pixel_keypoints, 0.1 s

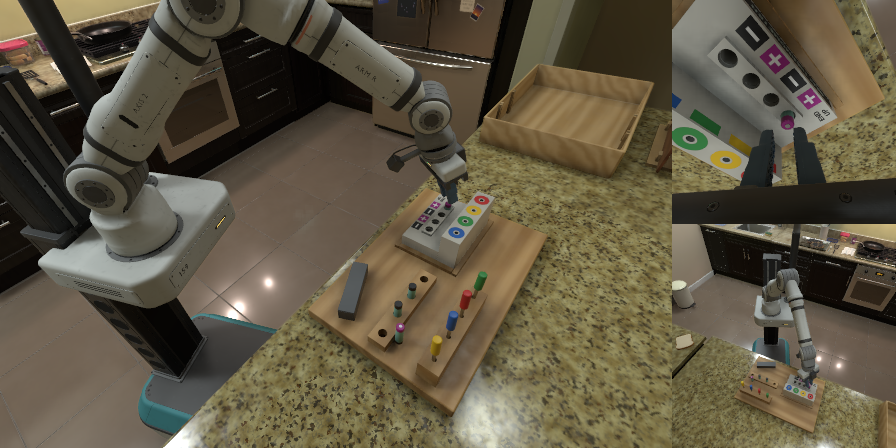R 245 -64 759, 38 61 70, -29 -64 71, 17. Camera 601, -7 -72 -69

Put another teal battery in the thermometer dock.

R598393447615468447604448458
